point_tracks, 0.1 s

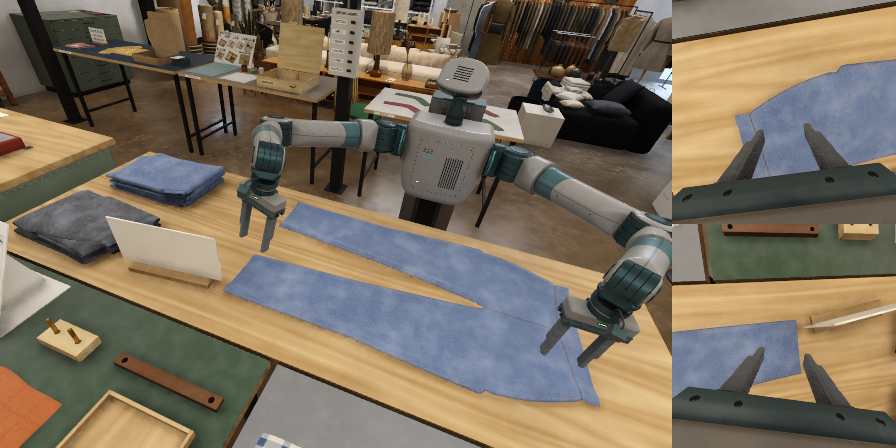R -233 45 925, -27 80 54, -80 -50 33, 72. L 551 316 787, -8 79 61, -93 -27 23, 72. Base. Camera 1617, 8 -79 -61
0: (259.5, 203.8, 0.861)
1: (265.0, 247.2, 0.910)
2: (241.7, 230.7, 0.940)
10: (590.2, 323.8, 0.714)
11: (541.9, 346.7, 0.798)
12: (583.5, 360.6, 0.777)
base: (0.000, 0.000, 0.000)

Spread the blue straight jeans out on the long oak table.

0: (259.0, 217.5, 0.864)
1: (267.7, 259.1, 0.917)
2: (242.8, 244.2, 0.944)
10: (593.7, 333.5, 0.712)
11: (545.1, 355.6, 0.796)
12: (587.0, 369.7, 0.775)
